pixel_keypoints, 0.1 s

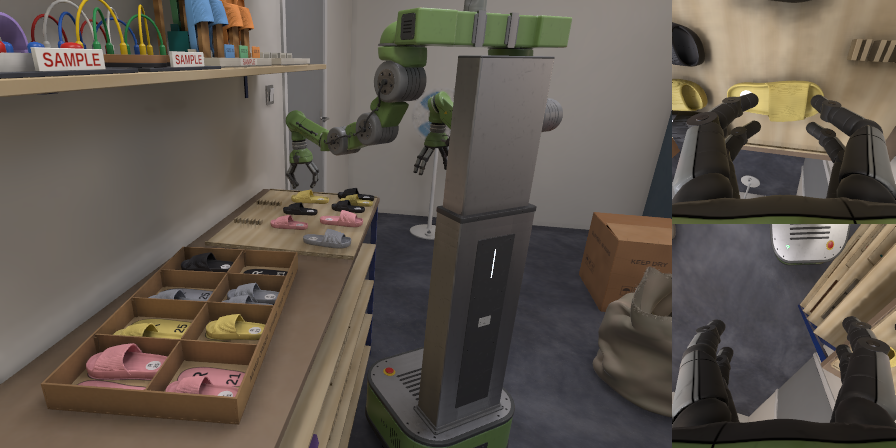R 391 -218 1737, -1 93 36, -91 14 -38, 126, tips 18 -74 147, 18 74 147, -18 74 147, -18 -74 147. L -132 -166 1804, 9 94 34, -98 2 20, 58, tips 19 37 146, 18 -36 147, -18 -37 147, -18 36 147. Base. Camera 575, 1 -93 -36

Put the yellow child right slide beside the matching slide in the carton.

R599372502611415502581420502 L464400505458443507478442505t500502501i500498501m500498500r500502500 B501500500
